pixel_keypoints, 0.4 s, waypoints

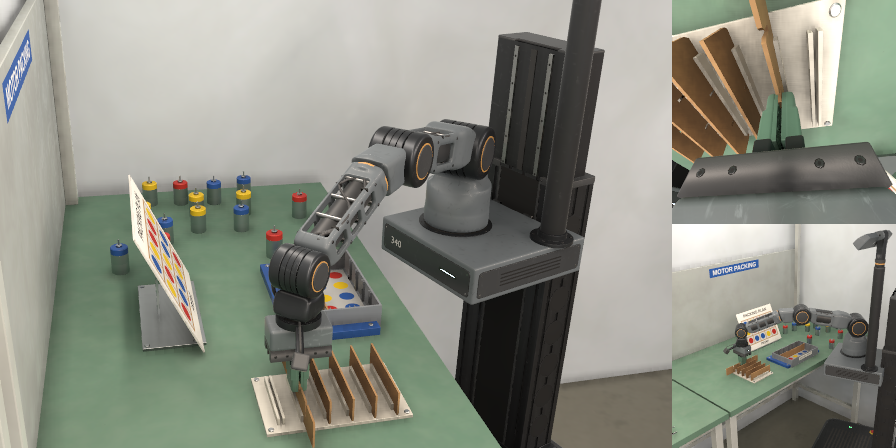R -61 242 1265, -4 92 39, -97 6 -25, 2. Base. Camera 770, 3 -92 -40

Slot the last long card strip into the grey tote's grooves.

R463574489467676489457679490 B500500500
